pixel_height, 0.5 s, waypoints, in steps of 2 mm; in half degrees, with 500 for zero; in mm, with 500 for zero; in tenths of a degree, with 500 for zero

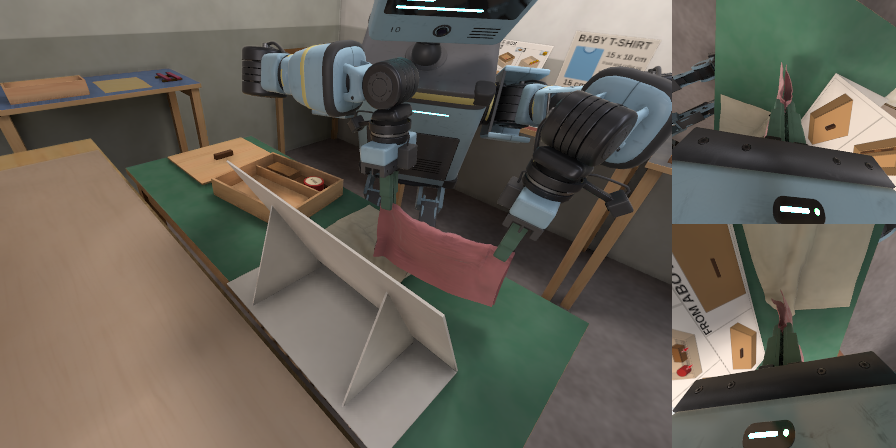R 114 330 536, 11 99 -9, 61 0 79, 2. L 283 333 408, -10 99 8, -60 1 -80, 2. Base. Camera 1286, 3 58 81, 100 -5 0

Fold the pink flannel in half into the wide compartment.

R329183482500484501498 L433217481500484501498 B500500500
